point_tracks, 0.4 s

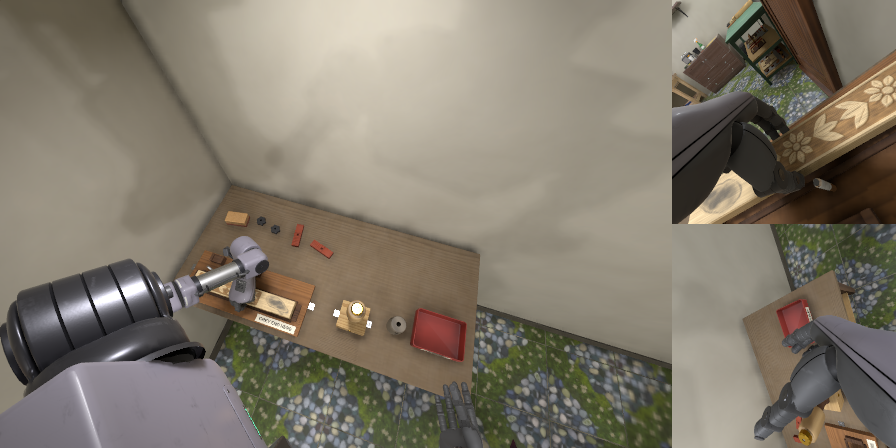R 260 355 548, -5 -85 53, 47 44 76, 96, tips 15 -12 123, 26 105 124, 5 106 125, -16 106 122, -40 102 103. L -323 253 915, 1 45 89, 31 -85 43, 52, tips 15 -12 124, 23 -79 125, 5 -79 125, -12 -43 56, -28 -40 51. Base. Head 50 63. Camera 1780, 0 -45 -89
0: (475.3, 463.9, 0.485)
1: (453.0, 390.1, 0.504)
2: (459.0, 387.5, 0.593)
3: (0.015, -0.012, 0.123)
4: (0.026, 0.105, 0.124)
5: (0.005, 0.106, 0.125)
6: (-0.016, 0.106, 0.122)
7: (-0.040, 0.102, 0.103)
10: (232.7, 286.1, 0.808)
11: (249.4, 284.3, 0.931)
12: (240.2, 303.7, 0.900)
13: (0.015, -0.012, 0.124)
14: (0.023, -0.079, 0.125)
15: (0.005, -0.079, 0.125)
16: (-0.012, -0.043, 0.056)
17: (-0.028, -0.040, 0.051)
base: (0.000, 0.000, 0.000)
head: (0.872, 1.100)

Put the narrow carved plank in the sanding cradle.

0: (475.1, 463.7, 0.485)
1: (452.9, 390.0, 0.504)
2: (458.8, 387.3, 0.593)
10: (232.9, 286.1, 0.810)
11: (248.6, 286.2, 0.930)
12: (241.3, 301.6, 0.906)
13: (0.018, -0.049, 0.114)
14: (0.021, -0.059, 0.122)
15: (0.005, -0.059, 0.119)
17: (-0.028, -0.040, 0.050)
